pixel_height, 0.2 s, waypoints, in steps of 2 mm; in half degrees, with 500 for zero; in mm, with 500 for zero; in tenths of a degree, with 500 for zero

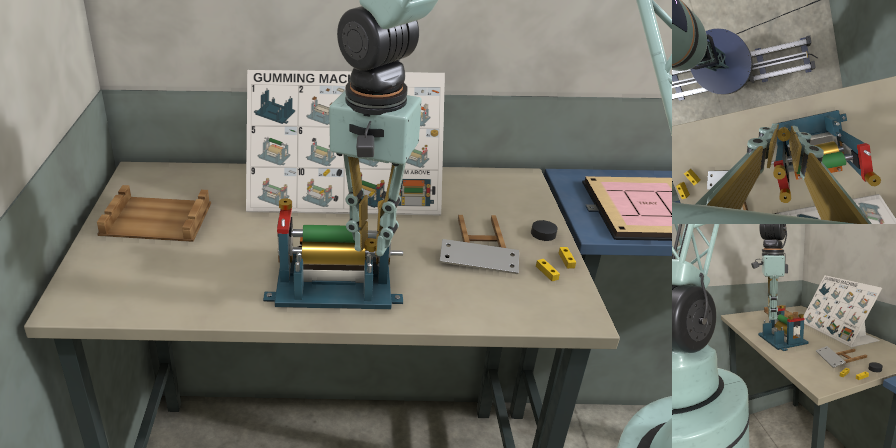R 65 647 951, 1 100 0, -93 1 37, 23. Base. Camera 1627, 0 55 84, 100 -1 0

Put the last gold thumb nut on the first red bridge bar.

R339212505500465501492 B500500500
